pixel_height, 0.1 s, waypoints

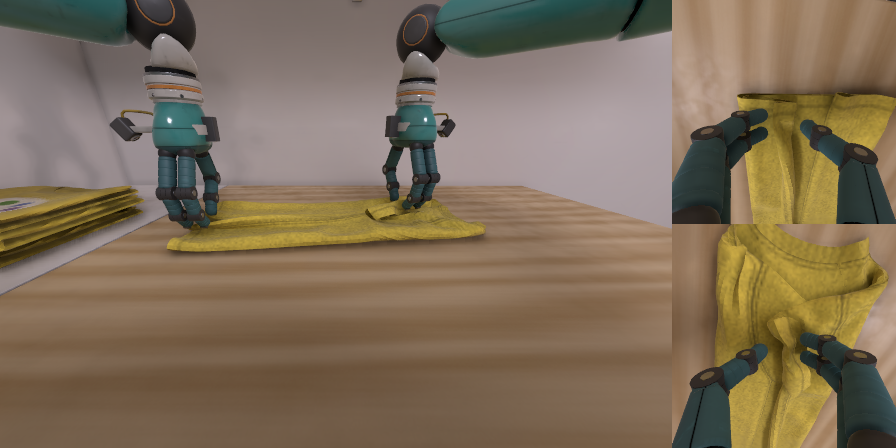R 123 108 398, -1 100 -1, 37 -1 -93, 35, tips 0 -27 146, 12 26 147, -12 26 147. L -205 112 326, -1 100 0, -8 0 100, 35, tips 0 27 146, 12 -26 147, -12 -26 147. Base. Head 0 22. Camera 152, 0 38 93, 100 0 0

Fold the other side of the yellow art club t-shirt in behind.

R403191052499500500501t500500500i500500500m500500500 L200206047500500500501t500501500i500500500m500500500 B500500500 E500501
